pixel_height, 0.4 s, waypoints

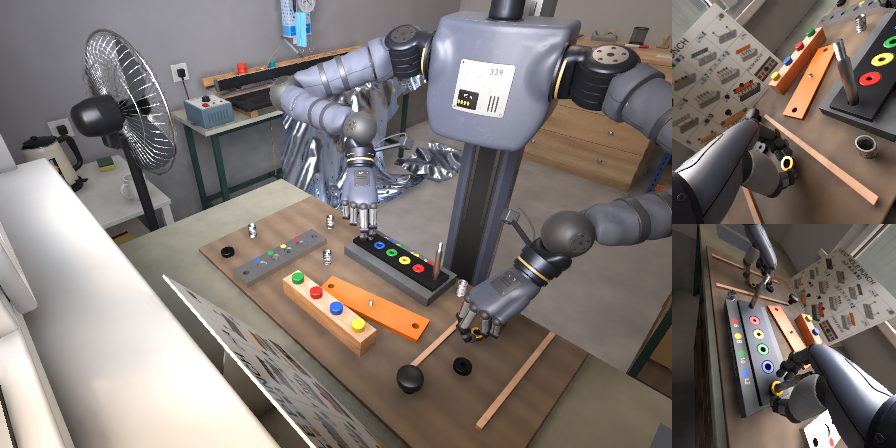R 63 526 743, 0 100 -3, -1 -3 -100, 28, tips 15 26 125, 24 68 126, 7 68 125, -10 40 65, -21 39 58. L 246 564 485, -2 100 -1, 94 2 33, 18, tips 15 -30 124, 23 -62 125, 6 -63 125, -10 -43 56, -22 -42 51. Base. Camera 596, -1 57 82, 100 1 0

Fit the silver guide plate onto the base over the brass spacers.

R357196154500499500538t500481500i500519500m500520500r500500501l500500501 L465277110500500500485t501493498i500504500m500504499r500500500l501501501 B500500500
